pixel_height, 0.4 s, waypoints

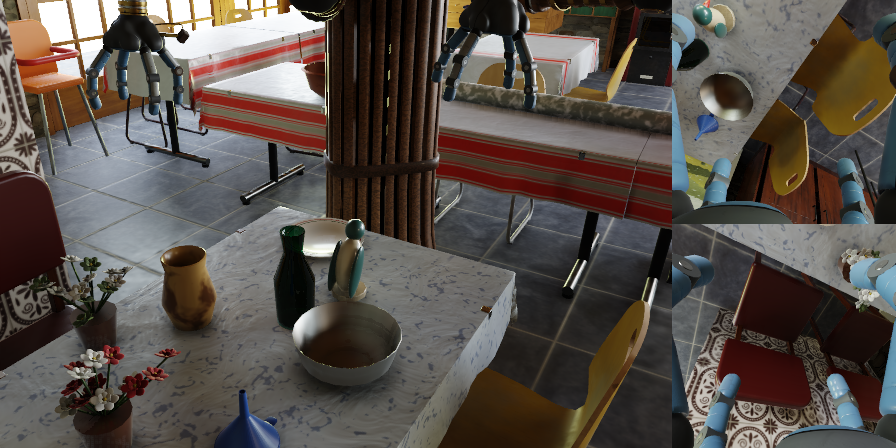R -444 343 1297, -7 99 -9, -79 -11 -61, 163, tips 0 -93 179, 89 0 179, 0 89 179, -89 0 179. L 294 292 1191, -9 100 -1, 71 7 70, 195, tips 0 110 179, 110 0 179, 0 -110 179, -110 0 179. Camera 816, 0 45 89, 100 0 0

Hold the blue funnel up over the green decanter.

R147122439500466510473t500512500i483500500m500483500r517500500 L514072542501500500500
